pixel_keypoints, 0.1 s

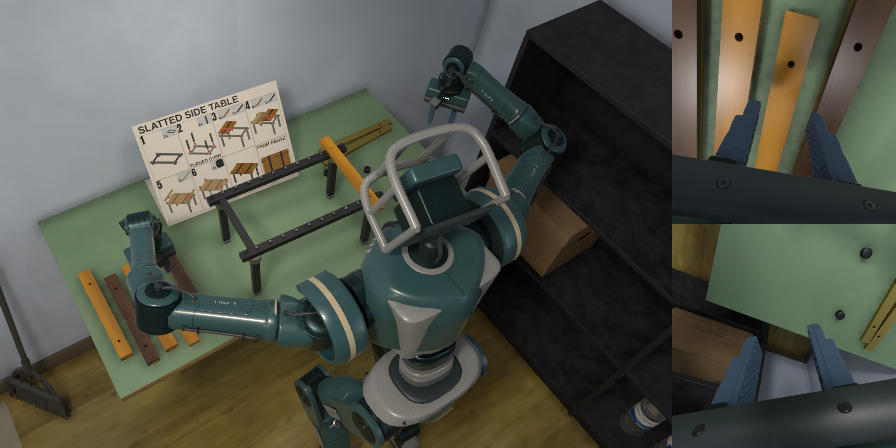R 285 -281 1641, -7 58 81, -93 -33 15, 42. L -461 124 1539, -7 59 81, 83 -42 37, 42. Base. Camera 1416, 7 -58 -81

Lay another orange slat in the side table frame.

L314536502334565502311581502
